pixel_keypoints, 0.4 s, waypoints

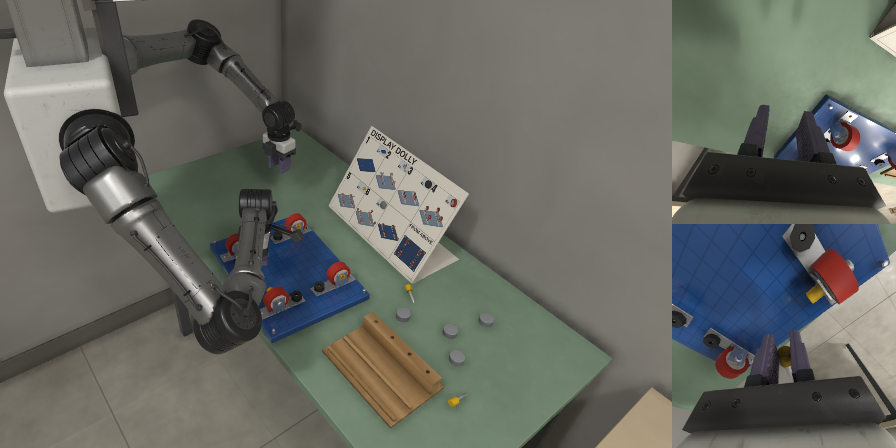R -195 86 1326, -4 77 64, -1 64 -77, 17. L -179 -187 1633, -6 77 63, 76 45 -48, 36. Base. Camera 1052, 6 -77 -63

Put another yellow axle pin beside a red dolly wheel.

R407468541407516534413525544 L442361500 B500500500
